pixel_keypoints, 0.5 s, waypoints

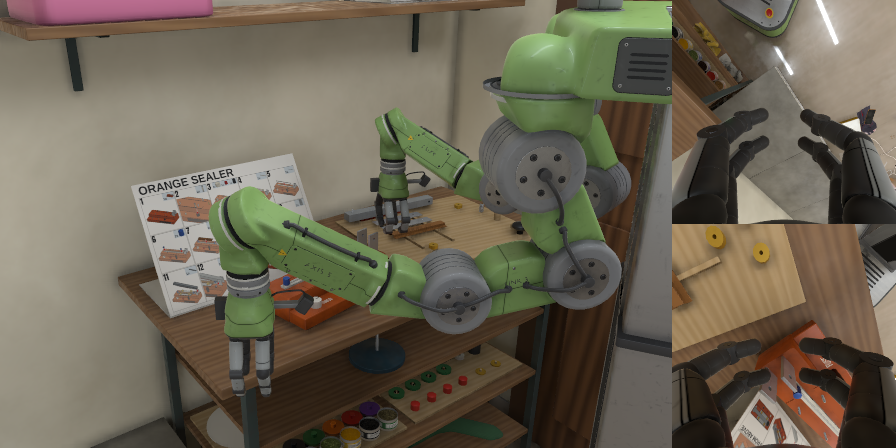R 134 15 1538, 1 93 37, 17 37 -91, 37, tips 18 -30 131, 18 23 131, -18 24 130, -18 -23 131. L -121 229 946, 1 93 38, 3 38 -92, 35, tips 18 25 147, 18 -25 147, -18 -25 147, -18 25 147. Base. Camera 716, -1 -92 -38

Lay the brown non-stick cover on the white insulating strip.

R555439499551502497556513503t500509499i500499500m500498500r500501500 L414622500417745498420709502t500501500i500500500m500500500r500500500 B500500500
